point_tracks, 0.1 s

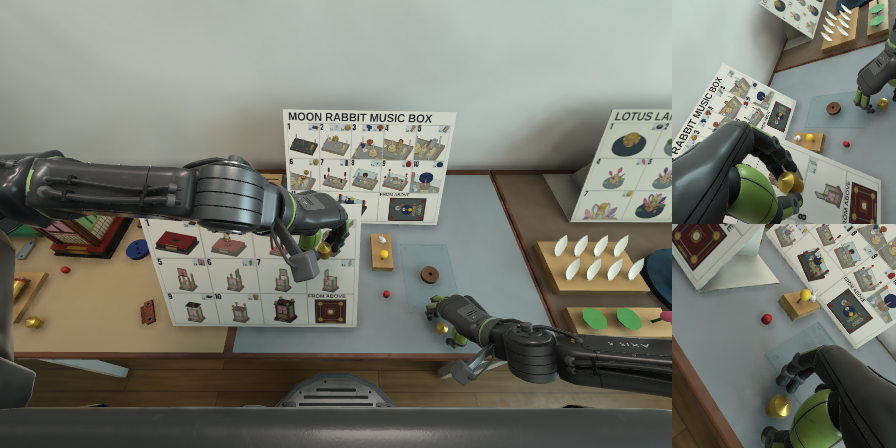R 235 230 643, 0 57 82, -40 -75 52, 46, tips 15 16 124, 24 77 125, 6 77 125, -10 40 66, -21 39 60. L -19 41 493, 1 58 82, -77 53 -36, 18, tips 15 -28 124, 24 -61 126, 6 -60 125, -10 -43 56, -22 -42 51. Base. Head 0 55. Camera 683, 0 -57 -82
0: (460.0, 309.0, 0.544)
1: (449.9, 340.9, 0.625)
2: (432.3, 313.0, 0.660)
3: (0.015, 0.016, 0.124)
4: (0.024, 0.077, 0.125)
5: (0.006, 0.077, 0.125)
6: (-0.010, 0.040, 0.066)
7: (-0.021, 0.039, 0.060)
10: (320.8, 202.1, 0.395)
11: (315.3, 253.1, 0.486)
12: (332.6, 240.8, 0.500)
13: (0.015, -0.028, 0.124)
14: (0.024, -0.061, 0.126)
15: (0.006, -0.060, 0.125)
16: (-0.010, -0.043, 0.056)
17: (-0.022, -0.042, 0.051)
base: (0.000, 0.000, 0.000)
head: (0.001, 0.960)

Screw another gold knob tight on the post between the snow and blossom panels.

0: (460.1, 308.7, 0.544)
1: (448.6, 338.6, 0.628)
2: (433.5, 314.7, 0.657)
3: (0.015, 0.021, 0.124)
4: (0.024, 0.072, 0.125)
5: (0.006, 0.072, 0.125)
10: (320.6, 202.0, 0.395)
11: (318.6, 250.5, 0.489)
12: (329.2, 243.0, 0.497)
13: (0.015, -0.040, 0.121)
14: (0.023, -0.056, 0.124)
15: (0.006, -0.052, 0.123)
16: (-0.011, -0.043, 0.056)
17: (-0.021, -0.041, 0.051)
head: (-0.002, 0.958)
